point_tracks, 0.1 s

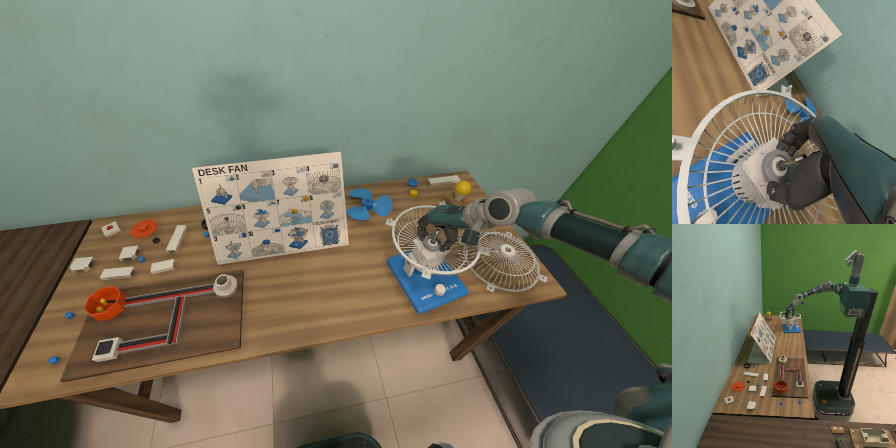R 259 46 719, 1 66 75, -69 -54 48, 40, tips 15 19 125, 24 74 126, 6 74 125, -10 41 57, -22 41 52. Base. Camera 727, 0 -66 -75
0: (446.2, 208.7, 0.629)
1: (442.4, 246.8, 0.705)
2: (422.9, 233.8, 0.734)
3: (0.015, 0.019, 0.125)
4: (0.024, 0.074, 0.126)
5: (0.006, 0.074, 0.125)
6: (-0.010, 0.041, 0.057)
7: (-0.022, 0.041, 0.052)
base: (0.000, 0.000, 0.000)

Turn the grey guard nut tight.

0: (446.1, 209.3, 0.629)
1: (438.2, 246.9, 0.706)
2: (426.7, 234.9, 0.732)
3: (0.017, 0.026, 0.124)
4: (0.023, 0.069, 0.125)
5: (0.006, 0.070, 0.124)
6: (-0.010, 0.043, 0.056)
7: (-0.021, 0.041, 0.052)
